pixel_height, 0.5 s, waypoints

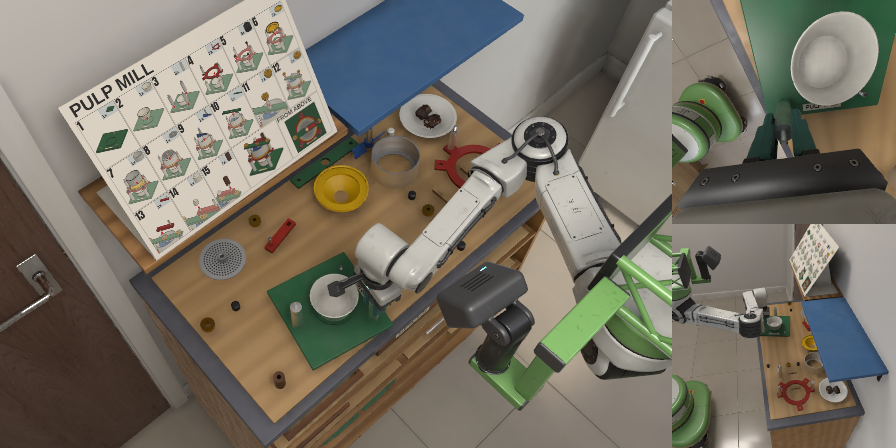R 84 1263 595, 0 100 0, -54 0 84, 23. Base. Camera 1359, 0 85 53, 100 0 0

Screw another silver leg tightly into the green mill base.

R374302096500575500477
